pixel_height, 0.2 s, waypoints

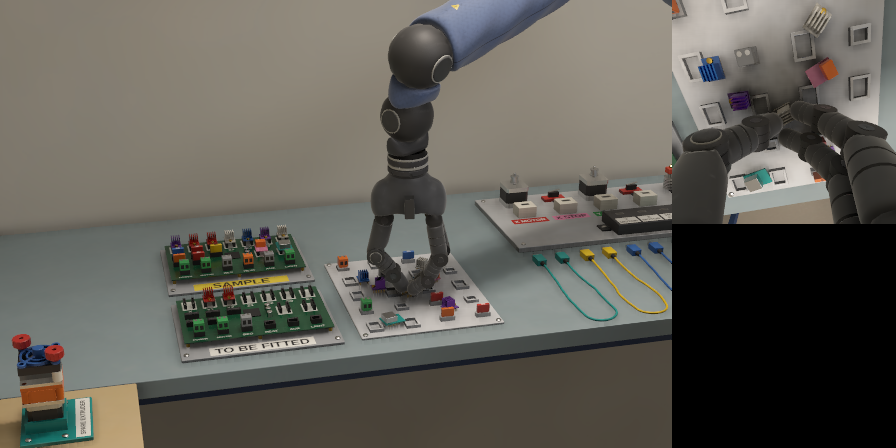R 107 745 1544, 3 100 1, 100 -3 -2, 1, tips 0 -13 176, 15 15 179, -15 5 176. Base. Camera 774, 0 39 92, 100 1 0

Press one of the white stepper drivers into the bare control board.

R409275036500500500499t500515493i500484494m500494497 B500500500
